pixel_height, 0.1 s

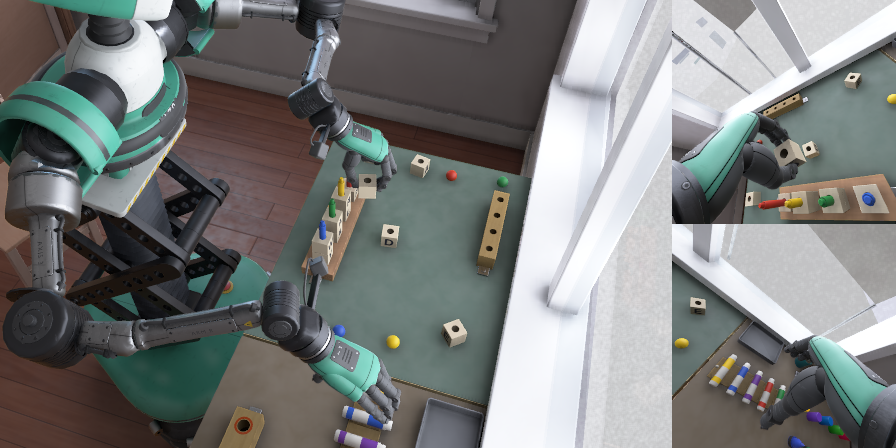R 37 965 458, 0 100 0, 95 0 -30, 96, tips 15 -12 123, 21 106 124, 4 106 125, -13 107 122, -28 104 102. L 71 969 891, 2 100 0, -100 2 4, 29, tips 16 -24 124, 23 -68 126, 6 -68 126, -10 -42 56, -22 -42 51. Base. Camera 1157, 1 78 63, 100 -1 0

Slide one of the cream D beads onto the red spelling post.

R353387192t500500500 L360164186501516501485t501485496i499507498m500508497r500499500l501500500 B500500500
